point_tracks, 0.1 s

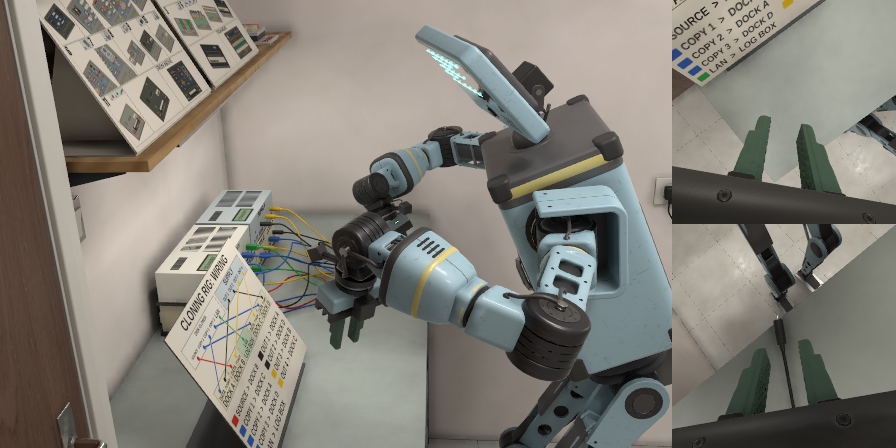R 183 99 1976, 46 89 6, -56 34 -76, 28. L 15 192 1338, -12 80 59, 82 -25 51, 26. Base. Camera 900, -5 -93 -37
0: (386.3, 219.9, 1.969)
1: (412.9, 258.9, 1.995)
2: (403.4, 266.2, 1.958)
10: (353.0, 282.5, 1.268)
11: (354.8, 331.8, 1.350)
12: (332.5, 340.7, 1.326)
base: (0.000, 0.000, 0.000)

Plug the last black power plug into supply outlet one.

0: (388.8, 223.5, 1.972)
1: (414.7, 262.9, 1.996)
2: (405.7, 269.7, 1.962)
10: (353.0, 282.4, 1.268)
11: (354.7, 331.8, 1.350)
12: (332.5, 340.7, 1.326)
